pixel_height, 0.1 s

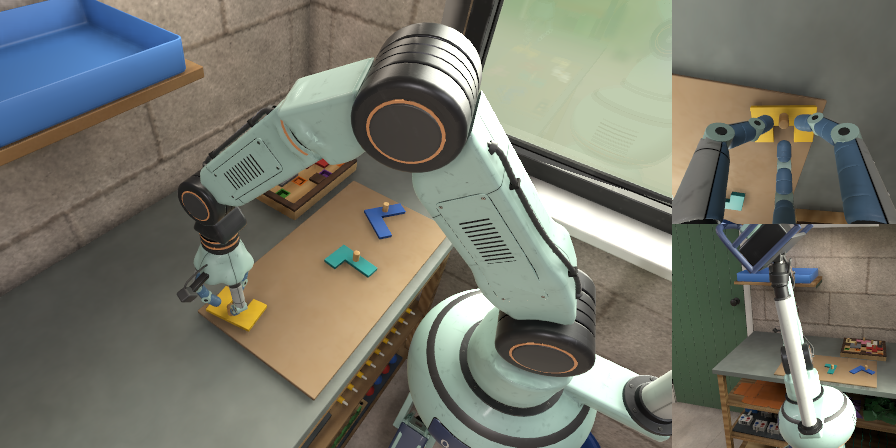R -147 677 498, -1 100 0, -55 0 83, 29, tips 0 -22 146, 20 11 146, -20 12 146. Base. Camera 737, 5 69 72, 100 -7 0

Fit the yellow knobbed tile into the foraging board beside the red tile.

R229300055500500499500t500500500i500500500m500500500 B500500500
